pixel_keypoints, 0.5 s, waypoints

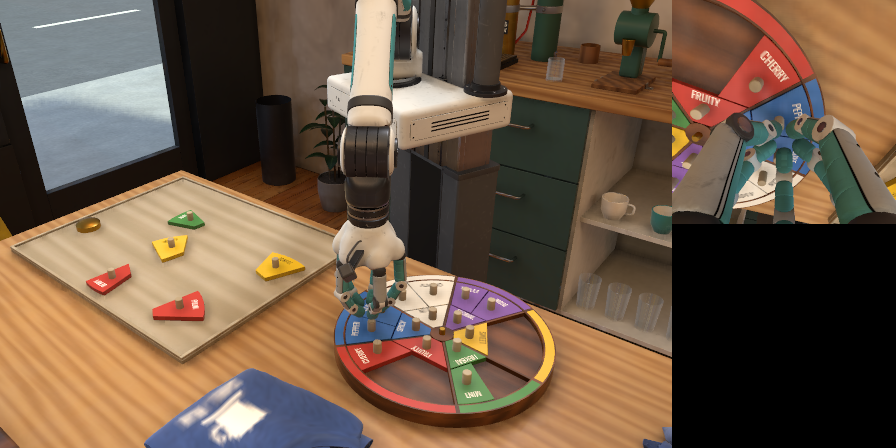R 50 124 964, 3 88 47, -29 -45 85, 18, tips 0 -17 146, 16 -5 146, 10 14 146, -10 14 147, -15 -5 146. Base. Camera 637, -3 -88 -47

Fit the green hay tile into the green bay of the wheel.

R446446626454548619449529620t500497500i504499500m502503500r498502499l496499501
